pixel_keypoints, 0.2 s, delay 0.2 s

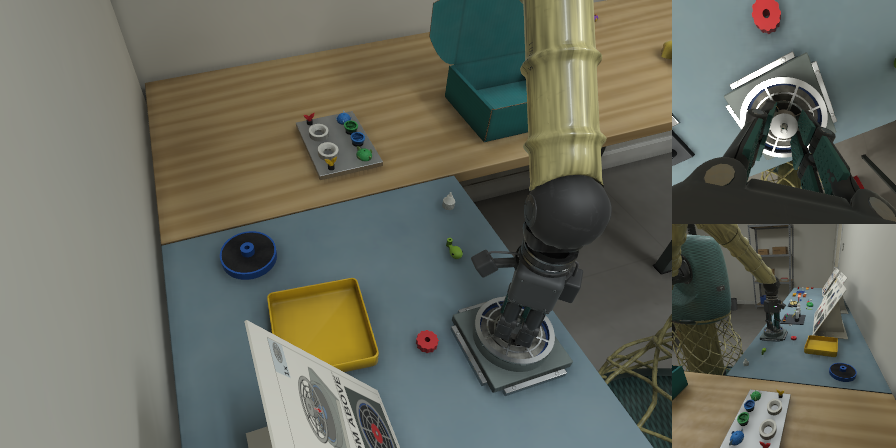R 265 141 731, 3 68 73, 42 -68 61, 31. Camera 696, -3 -69 -73

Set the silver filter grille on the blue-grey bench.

R693512460668612470674581460
